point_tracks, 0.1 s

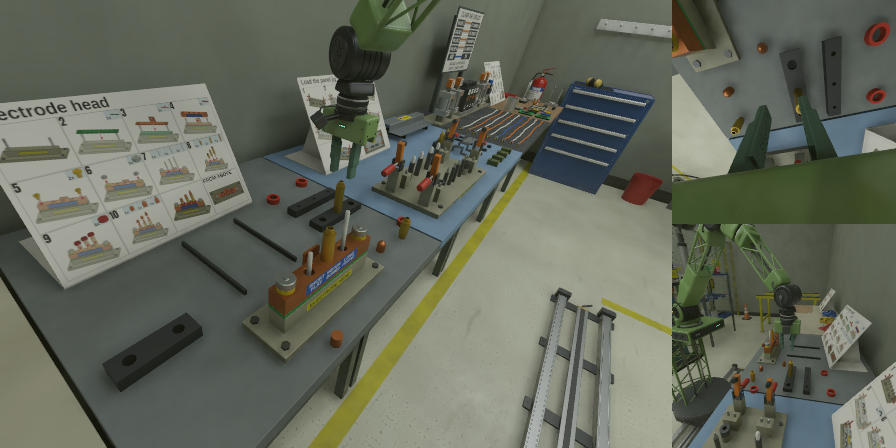R 14 -113 727, -12 83 54, -79 -42 46, 36. Base. Camera 446, 12 -83 -55
0: (348.9, 119.8, 0.661)
1: (351.2, 177.5, 0.714)
2: (331.4, 169.0, 0.739)
base: (0.000, 0.000, 0.000)

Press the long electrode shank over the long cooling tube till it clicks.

0: (349.2, 121.8, 0.697)
1: (351.3, 176.5, 0.750)
2: (332.5, 168.3, 0.776)
